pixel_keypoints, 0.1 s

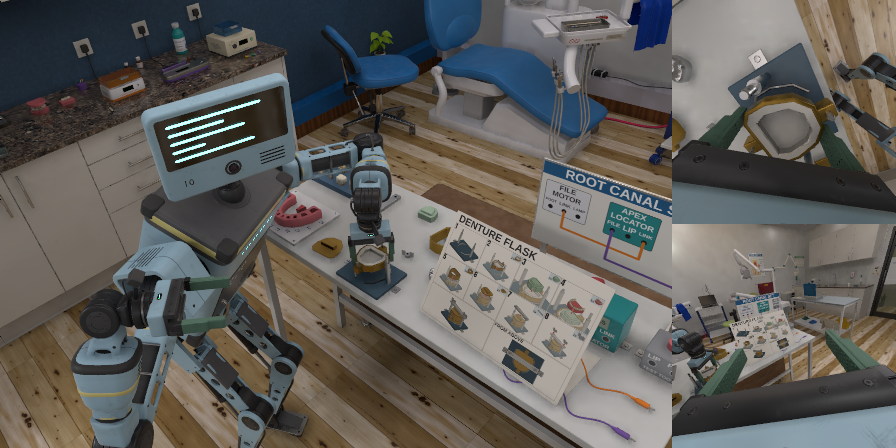R -211 142 996, 99 -9 8, 12 48 -87, 110. L 107 100 1583, 10 79 60, -99 10 4, 99. Base. Camera 1969, -9 -79 -61

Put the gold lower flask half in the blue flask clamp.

R319624500 L533510508517561508554555508 B500500500
